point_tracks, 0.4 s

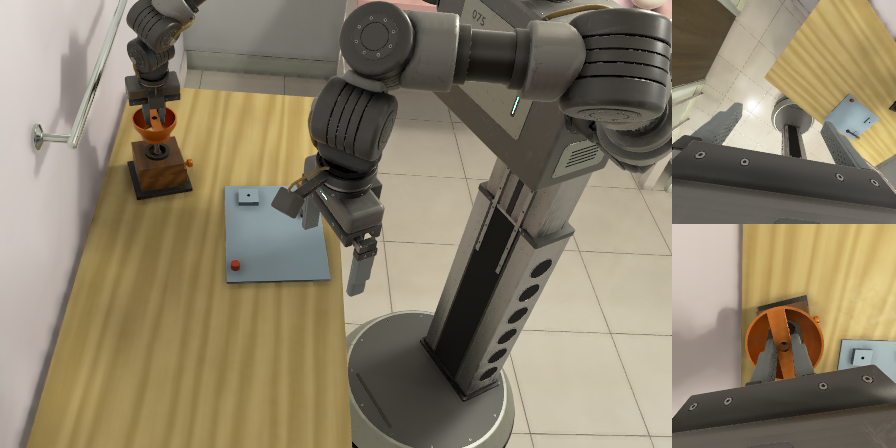R -418 -245 1588, -18 54 82, 93 -18 33, 21. L -4 35 867, -11 69 71, -48 -67 57, 110. Base. Camera 1194, 11 -69 -71
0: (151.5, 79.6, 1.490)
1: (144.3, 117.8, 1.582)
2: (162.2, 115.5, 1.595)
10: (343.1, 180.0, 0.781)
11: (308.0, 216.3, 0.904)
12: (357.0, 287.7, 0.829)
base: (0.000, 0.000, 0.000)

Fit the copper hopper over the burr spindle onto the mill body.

0: (152.0, 80.9, 1.492)
1: (149.1, 118.4, 1.587)
2: (158.0, 117.2, 1.594)
10: (343.8, 180.0, 0.781)
11: (308.5, 216.3, 0.904)
12: (357.7, 287.7, 0.829)
